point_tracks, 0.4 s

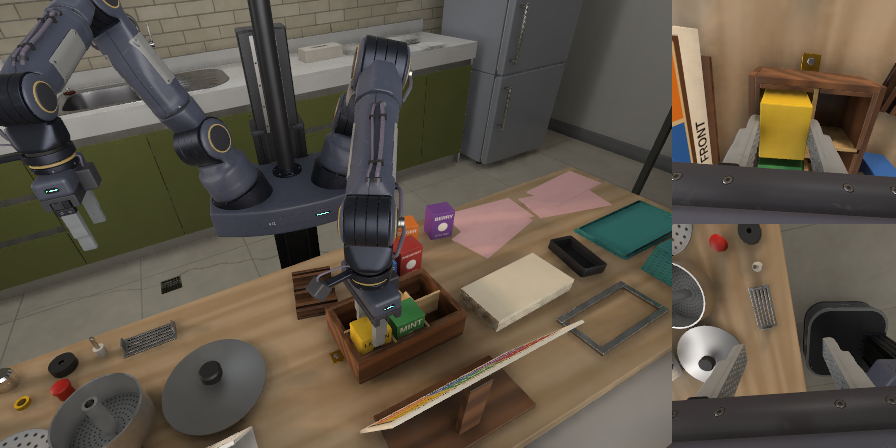R -424 8 634, 7 81 58, -34 -53 78, 76. L 59 177 624, 7 81 58, -42 -51 75, 44. Base. Camera 599, -7 -81 -58
0: (56.2, 165.7, 0.564)
1: (86.7, 243.5, 0.596)
2: (96.8, 213.8, 0.671)
10: (368.4, 275.5, 0.554)
11: (360.7, 313.2, 0.648)
12: (379.2, 340.0, 0.600)
base: (0.000, 0.000, 0.000)

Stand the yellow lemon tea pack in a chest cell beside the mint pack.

10: (368.0, 276.0, 0.554)
11: (358.7, 310.8, 0.653)
12: (381.5, 343.9, 0.594)
